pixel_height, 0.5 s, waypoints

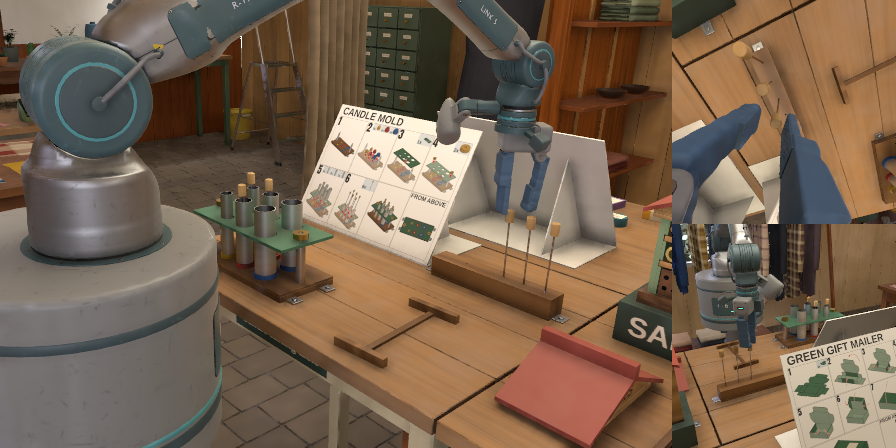R 311 344 1101, -1 100 -1, -100 -1 -6, 30. Base. Camera 522, 1 33 94, 100 -3 0

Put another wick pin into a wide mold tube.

R505215159500501500500 B500500500
